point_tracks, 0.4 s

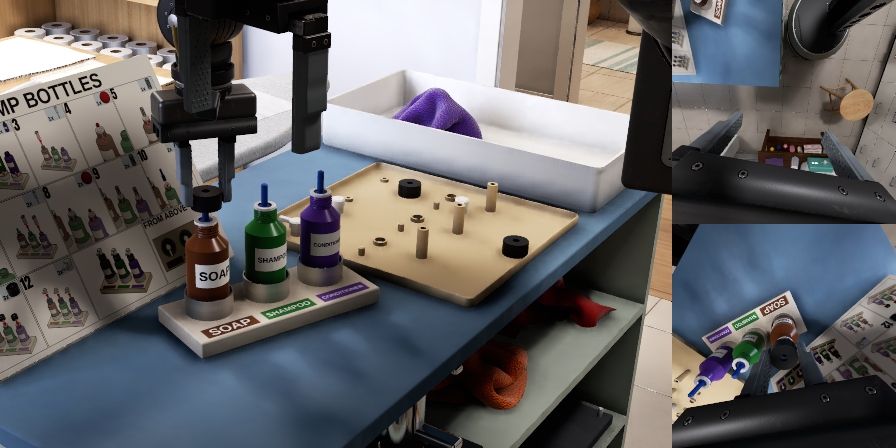R -150 -37 1243, -3 92 40, -93 13 -36, 35. L -63 -80 785, -3 91 40, 71 30 -64, 110. Base. Camera 650, 3 -91 -40
0: (202.6, 91.4, 1.195)
1: (227.7, 188.6, 1.253)
2: (181.8, 194.3, 1.233)
10: (247.9, -54.4, 0.737)
11: (310.0, 135.4, 0.744)
12: (192.7, 92.7, 0.827)
base: (0.000, 0.000, 0.000)

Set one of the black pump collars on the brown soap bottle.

0: (203.6, 99.6, 1.199)
1: (214.3, 198.0, 1.251)
2: (197.4, 200.2, 1.243)
10: (247.7, -54.4, 0.737)
11: (309.9, 135.4, 0.744)
12: (192.6, 92.7, 0.827)
